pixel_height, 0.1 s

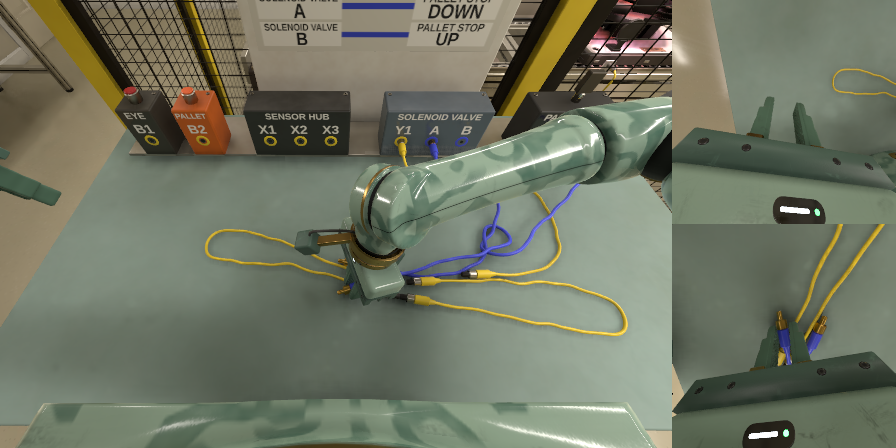R 29 434 161, -15 99 -5, -30 0 96, 16. L -386 275 227, 7 97 24, 96 0 -27, 28. Base. Head 0 57. Camera 453, 0 84 54, 100 0 0

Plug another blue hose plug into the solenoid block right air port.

R353285019500500500484 L033191178 B500500500 E500500
